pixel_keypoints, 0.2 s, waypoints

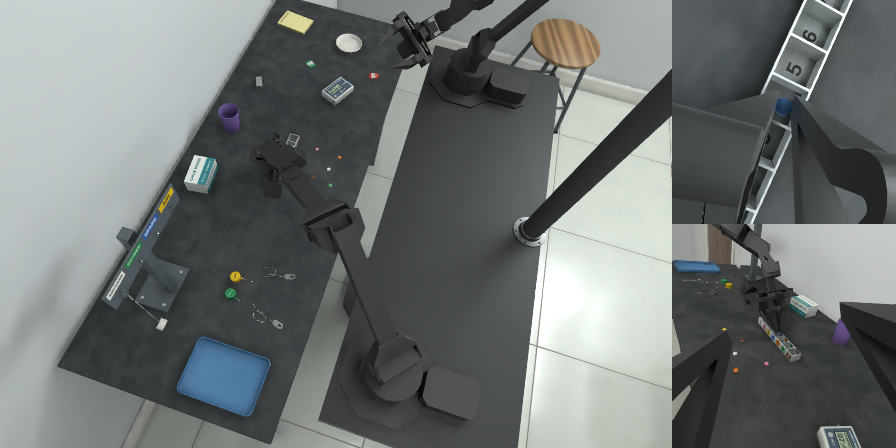R 139 -451 1176, -78 57 -25, -56 -82 -12, 66. L -150 -187 1255, 2 -6 100, 99 11 -1, 9. Camera 1073, 6 -45 -89

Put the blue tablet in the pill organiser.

R583217500559268500542227500 L440396510450403509443402509
